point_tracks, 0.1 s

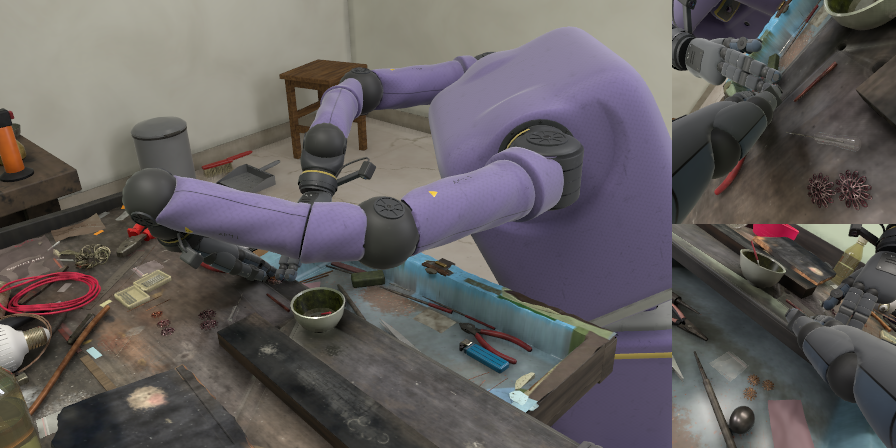R -20 64 1054, 24 94 23, -58 33 -74, 26, tips 52 88 63, 26 130 84, 7 130 84. L -170 104 949, -13 88 46, -70 24 -67, 27, tips 51 -88 63, 26 -130 84, 7 -130 84. Camera 525, -8 -89 -46
0: (303.9, 191.6, 1.026)
1: (331.0, 257.6, 1.071)
2: (313.9, 268.4, 1.037)
3: (0.052, 0.088, 0.063)
4: (0.026, 0.130, 0.084)
5: (0.007, 0.130, 0.084)
10: (221.7, 221.9, 0.894)
11: (203.7, 300.2, 0.933)
12: (230.4, 289.9, 0.965)
13: (0.051, -0.088, 0.063)
14: (0.026, -0.130, 0.084)
15: (0.007, -0.130, 0.084)

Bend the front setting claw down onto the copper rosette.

0: (300.5, 201.5, 1.032)
1: (328.6, 265.5, 1.077)
2: (317.0, 274.1, 1.056)
5: (0.006, 0.103, 0.106)
10: (222.8, 225.8, 0.895)
11: (204.7, 303.5, 0.934)
12: (229.3, 294.7, 0.963)
14: (0.026, -0.124, 0.092)
15: (0.007, -0.130, 0.085)
